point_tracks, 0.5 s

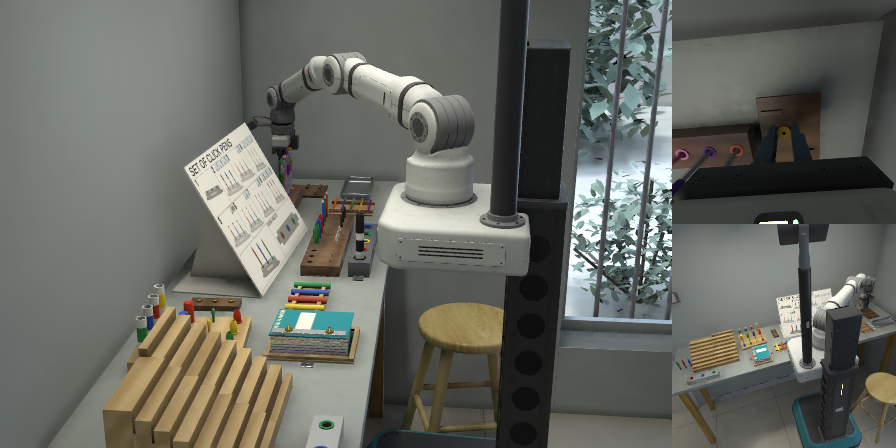R -152 -144 2607, 1 95 32, 11 -32 94, 19. Base. Camera 1531, 0 -95 -32
0: (281.6, 132.7, 2.568)
1: (281.5, 175.0, 2.589)
2: (283.7, 171.4, 2.625)
base: (0.000, 0.000, 0.000)

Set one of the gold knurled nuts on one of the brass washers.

0: (282.3, 96.0, 2.525)
1: (282.6, 138.8, 2.555)
2: (281.2, 135.3, 2.586)
